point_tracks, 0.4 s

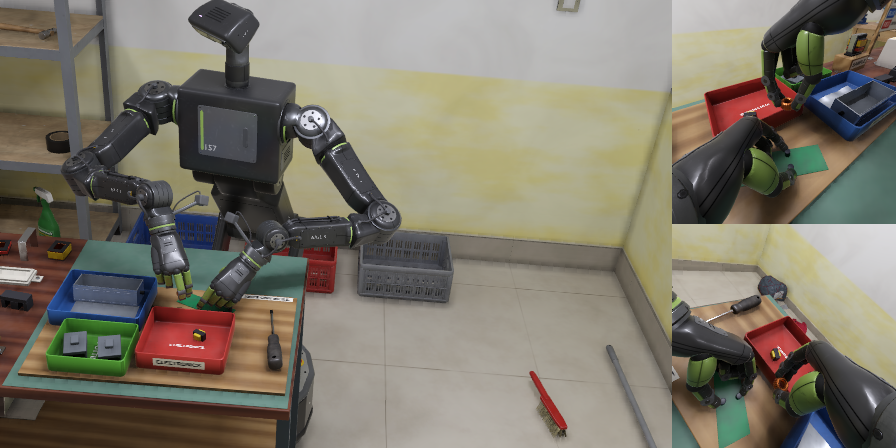R -349 148 1806, 3 83 56, 36 51 -78, 15, tips 14 32 124, 23 61 125, 6 64 125, -10 43 56, -22 42 51. L -310 180 1887, -60 58 56, 32 -47 82, 16, tips 14 -26 124, 17 -70 125, 7 -45 63, -10 -42 56, -22 -42 51. Base. Camera 1165, 7 -86 -51
0: (174.3, 245.4, 1.739)
1: (180.2, 283.7, 1.820)
2: (183.5, 292.6, 1.793)
3: (0.014, 0.032, 0.124)
4: (0.023, 0.061, 0.125)
5: (0.006, 0.064, 0.125)
6: (-0.010, 0.043, 0.056)
7: (-0.022, 0.042, 0.051)
10: (231.3, 271.4, 1.820)
11: (208.3, 294.6, 1.902)
12: (201.4, 302.9, 1.872)
13: (0.014, -0.026, 0.124)
14: (0.017, -0.070, 0.125)
15: (0.007, -0.045, 0.063)
16: (-0.010, -0.042, 0.056)
17: (-0.022, -0.042, 0.051)
base: (0.000, 0.000, 0.000)

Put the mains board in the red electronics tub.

0: (165.1, 268.8, 1.682)
1: (171.3, 309.0, 1.758)
2: (174.7, 314.1, 1.743)
3: (0.021, 0.065, 0.109)
4: (0.020, 0.043, 0.118)
5: (0.005, 0.046, 0.116)
6: (-0.010, 0.042, 0.056)
10: (231.4, 271.5, 1.820)
11: (207.0, 296.4, 1.896)
12: (202.9, 301.3, 1.878)
13: (0.017, -0.049, 0.117)
14: (0.018, -0.046, 0.118)
17: (-0.022, -0.042, 0.050)
